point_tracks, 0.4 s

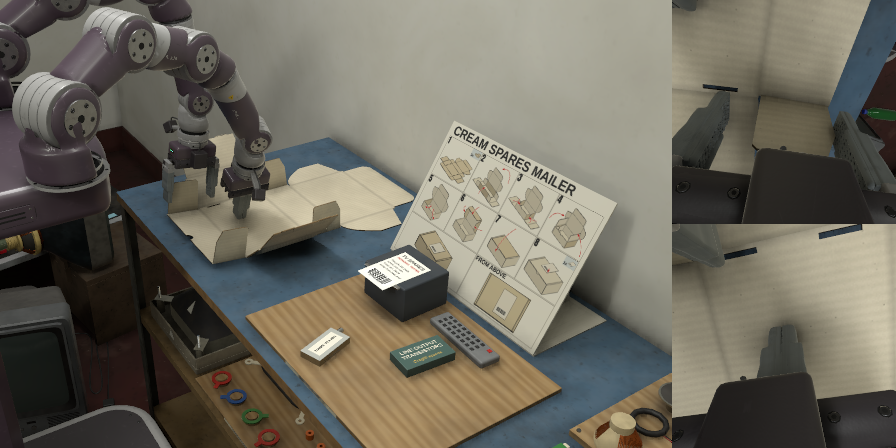R -218 -29 1827, -21 70 68, 84 -22 49, 0. L -333 -70 1832, -14 90 42, -82 13 -55, 94. Base. Camera 1673, 1 -86 -50
0: (246.1, 170.6, 1.746)
1: (234.7, 211.1, 1.822)
2: (242.7, 209.2, 1.832)
10: (191.8, 142.7, 1.781)
11: (164.8, 195.1, 1.800)
12: (211.2, 189.5, 1.863)
base: (0.000, 0.000, 0.000)

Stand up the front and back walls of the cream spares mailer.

0: (246.1, 174.3, 1.750)
1: (233.7, 214.8, 1.825)
2: (243.6, 212.4, 1.837)
10: (204.2, 128.8, 1.781)
11: (180.2, 182.3, 1.807)
12: (226.2, 174.3, 1.866)
